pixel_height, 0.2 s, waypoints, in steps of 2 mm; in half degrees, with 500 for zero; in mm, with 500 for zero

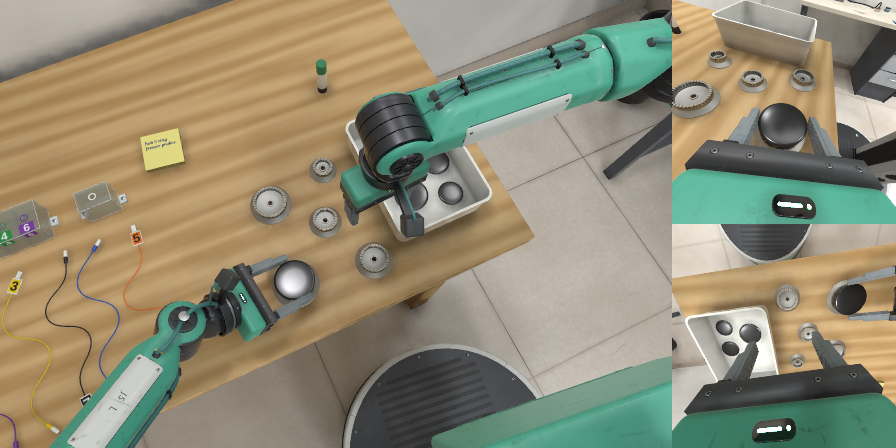R 65 702 282, 0 100 -1, -89 0 -46, 80. L -76 836 195, 74 47 48, 54 1 -84, 70. Camera 1679, 0 94 34, 100 0 0

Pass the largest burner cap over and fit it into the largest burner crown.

R382200490500500500500 L291280420500500500495
